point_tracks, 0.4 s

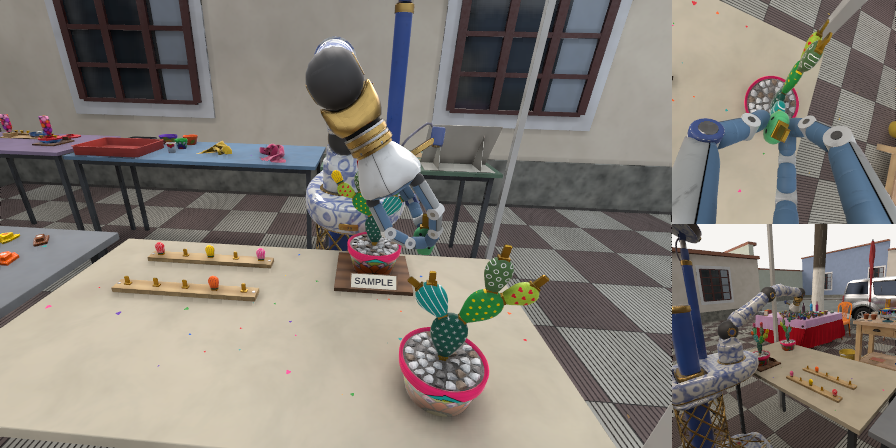R 129 20 486, 52 82 25, -23 42 -88, 10, tips 0 -24 146, 6 5 145, -4 6 143. Base. Camera 506, 2 -91 -41
0: (383.5, 166.6, 0.456)
1: (423.0, 232.5, 0.499)
2: (423.2, 241.8, 0.473)
3: (0.000, -0.024, 0.146)
4: (0.006, 0.005, 0.145)
5: (-0.004, 0.006, 0.143)
base: (0.000, 0.000, 0.000)

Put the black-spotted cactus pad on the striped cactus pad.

0: (394.2, 179.7, 0.451)
1: (433.8, 244.8, 0.495)
2: (434.4, 255.8, 0.465)
3: (0.000, 0.001, 0.133)
4: (-0.020, -0.012, 0.122)
5: (0.017, -0.010, 0.124)
